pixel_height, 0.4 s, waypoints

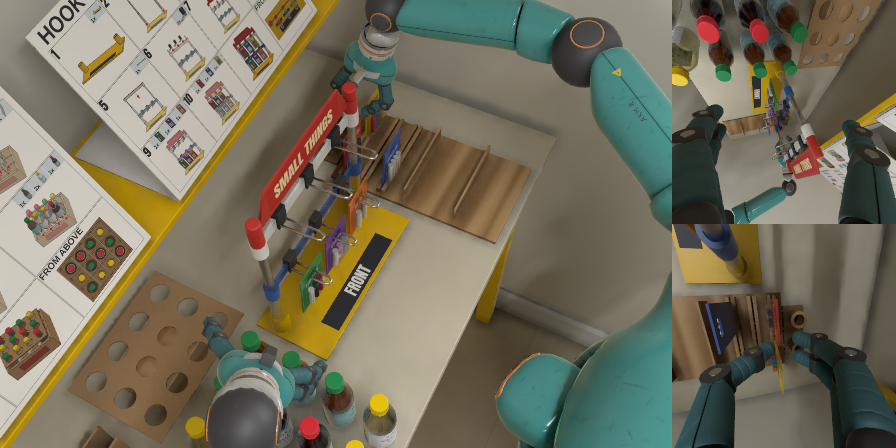R -25 1047 897, -23 97 4, -86 -22 46, 19, tips 0 -18 145, 12 17 147, -12 17 147. L -147 905 376, -6 76 64, -87 -35 34, 126, tips 0 75 145, 12 -74 147, -12 -74 147. Base. Camera 1208, -5 85 53, 100 6 0

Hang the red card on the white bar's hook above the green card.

R356112137500501500493t500505499i500496499m500496499 L263350303 B500500500
